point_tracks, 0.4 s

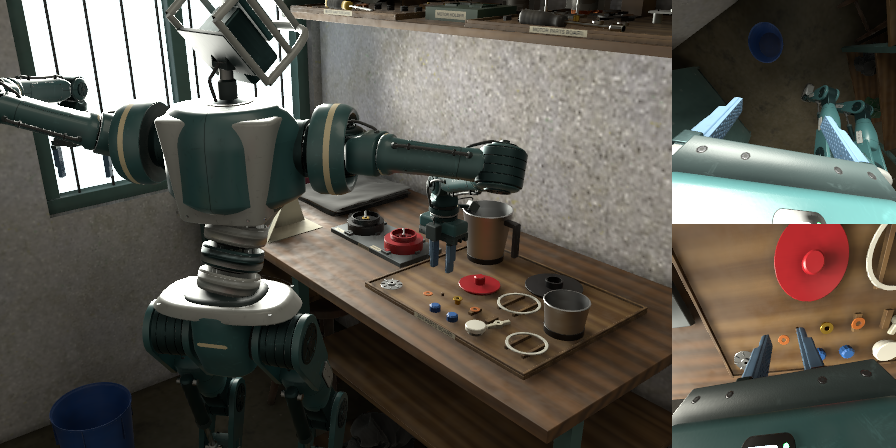R 253 97 1604, 2 93 38, 66 27 -70, 36. L -629 -130 1683, 2 93 37, 100 0 -8, 110. Base. Camera 779, -3 -93 -38
0: (442.7, 216.8, 1.559)
1: (431.9, 259.9, 1.624)
2: (449.8, 267.2, 1.585)
10: (76.2, 124.2, 1.638)
11: (109.4, 171.2, 1.678)
12: (59.2, 171.3, 1.687)
base: (0.000, 0.000, 0.000)

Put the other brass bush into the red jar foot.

0: (458.8, 236.4, 1.508)
1: (447.9, 279.8, 1.574)
2: (465.5, 288.4, 1.532)
10: (76.2, 124.2, 1.638)
11: (109.4, 171.2, 1.678)
12: (59.1, 171.3, 1.688)
